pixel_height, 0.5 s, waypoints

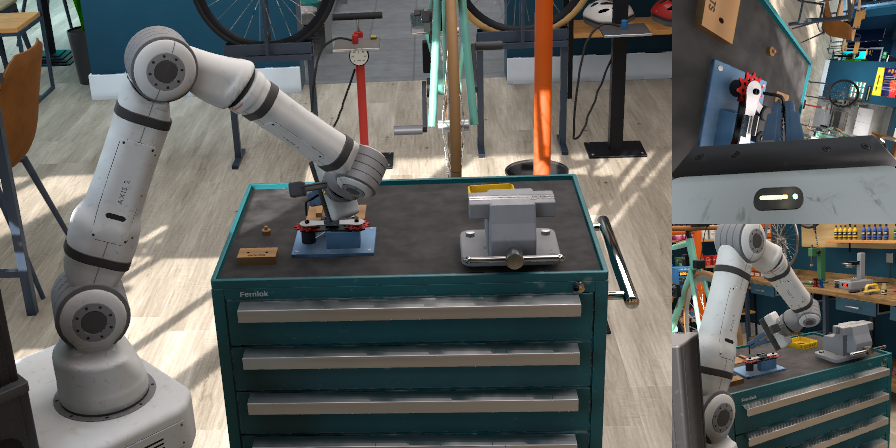R -83 755 1870, -38 50 78, -25 -86 44, 3. Base. Camera 856, -2 40 92, 100 6 0

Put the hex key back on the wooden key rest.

R321188109508467449497 B500500500
